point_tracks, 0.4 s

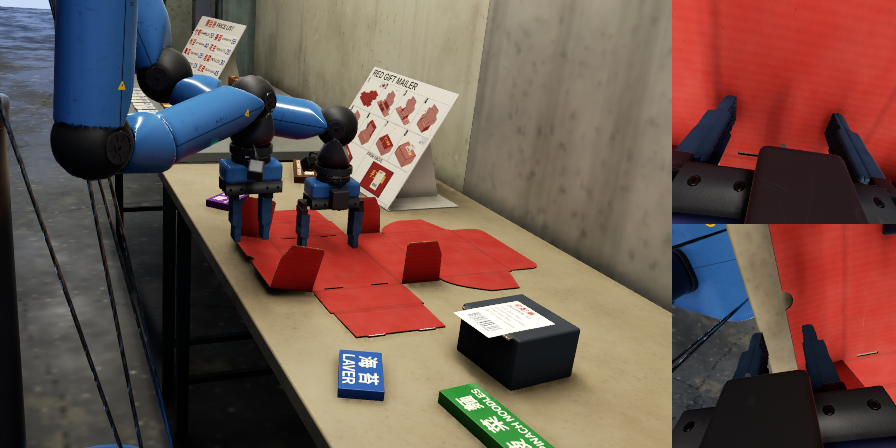R -145 13 1244, -5 94 33, 93 -7 36, 38. L -16 34 1404, -8 94 32, -92 5 -38, 93. Base. Camera 503, 8 -94 -32
0: (250.0, 161.5, 1.204)
1: (232.1, 232.0, 1.234)
2: (265.4, 229.4, 1.254)
10: (331.6, 180.2, 1.365)
11: (298.7, 242.9, 1.382)
12: (354.1, 239.2, 1.425)
base: (0.000, 0.000, 0.000)

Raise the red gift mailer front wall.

0: (237.3, 190.0, 1.212)
1: (237.6, 260.1, 1.254)
2: (273.3, 247.1, 1.271)
10: (329.4, 186.8, 1.370)
11: (296.5, 249.2, 1.387)
12: (352.1, 245.3, 1.430)
